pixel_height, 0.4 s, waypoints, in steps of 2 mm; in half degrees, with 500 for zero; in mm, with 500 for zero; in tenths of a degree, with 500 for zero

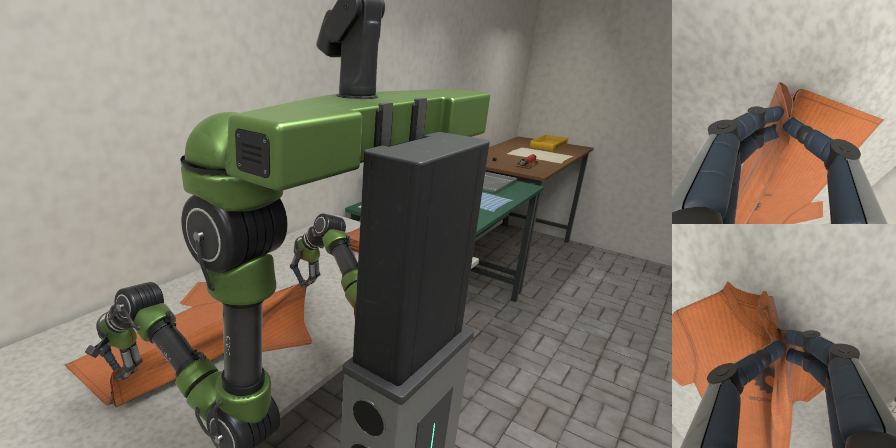R -81 749 1409, -10 99 8, 83 12 -55, 0, tips 0 -7 142, 12 9 145, -12 8 144. L -478 749 938, -9 99 8, -91 -12 39, 0, tips 0 7 142, 12 -8 144, -12 -9 144. Base. Camera 1670, 1 36 93, 100 -3 0

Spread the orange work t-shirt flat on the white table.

R291262484504497503500t500524485i500479489m500480489 L106344484503497504500t500476485i500519491m500520490 B500500500
